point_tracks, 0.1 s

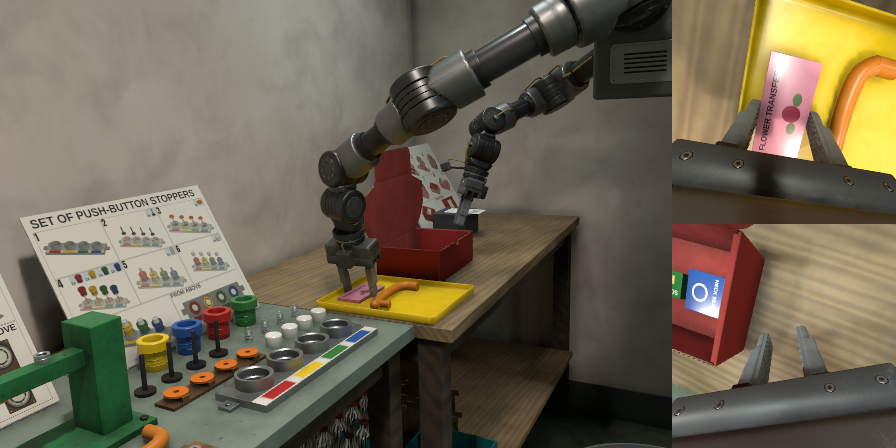R 344 -9 1765, -30 95 8, 2 -8 100, 30. L 55 145 1408, 19 89 40, 86 5 -51, 54. Base. Camera 1160, -5 -98 -18
0: (472.3, 178.6, 1.755)
1: (460.1, 220.4, 1.740)
2: (456.9, 219.1, 1.790)
10: (349.7, 240.4, 1.359)
11: (374.4, 289.8, 1.389)
12: (345.1, 286.4, 1.427)
base: (0.000, 0.000, 0.000)

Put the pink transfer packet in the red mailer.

0: (472.3, 178.6, 1.755)
1: (460.0, 220.4, 1.740)
2: (456.9, 219.0, 1.789)
10: (350.0, 240.6, 1.359)
11: (373.9, 289.9, 1.389)
12: (346.0, 286.6, 1.425)
